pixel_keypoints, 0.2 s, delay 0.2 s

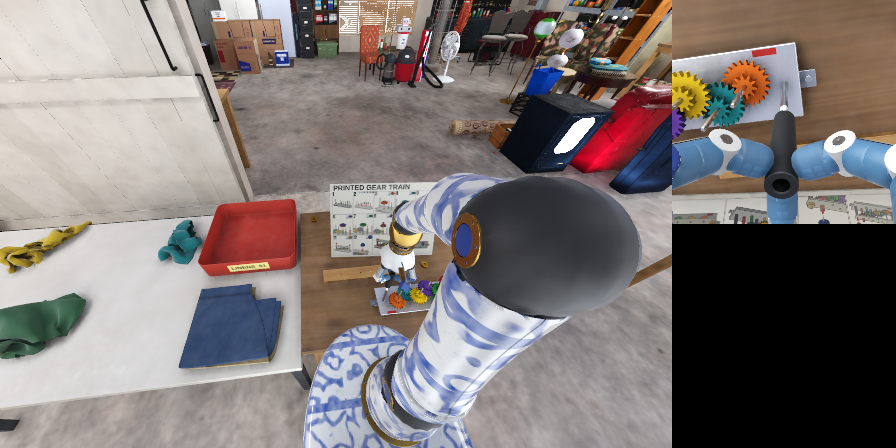R 164 157 669, 2 68 74, -85 -38 37, 13, tips 0 -15 132, 12 7 131, -13 6 132. Base. Camera 779, 0 -68 -73

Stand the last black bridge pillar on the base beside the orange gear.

R561545511557581513550577506t500505497i495497497m506494495 B500500500
